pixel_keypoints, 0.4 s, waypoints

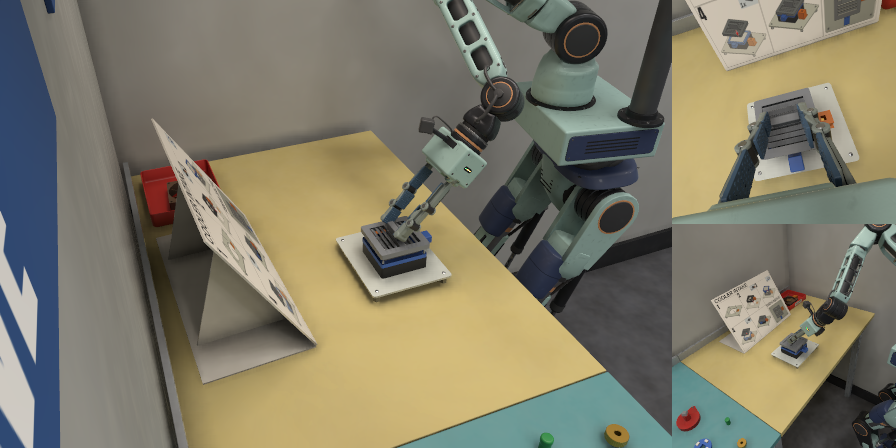R 116 -4 1109, -62 75 24, -36 -54 76, 43. Base. Camera 741, -2 -82 -57

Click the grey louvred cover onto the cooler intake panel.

R604422501568508505555485498 B500500500
